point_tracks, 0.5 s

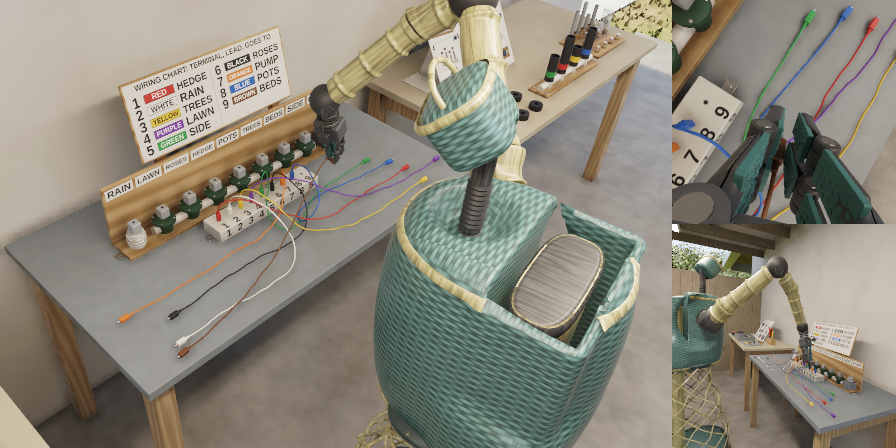R -2 -217 2056, 12 51 85, 89 33 -32, 12. Base. Camera 1355, 5 -76 -65
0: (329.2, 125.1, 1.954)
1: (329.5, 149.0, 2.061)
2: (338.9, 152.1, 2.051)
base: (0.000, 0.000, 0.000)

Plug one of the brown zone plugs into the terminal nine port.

0: (315.3, 108.2, 2.034)
1: (310.8, 141.7, 2.112)
2: (316.8, 143.3, 2.107)
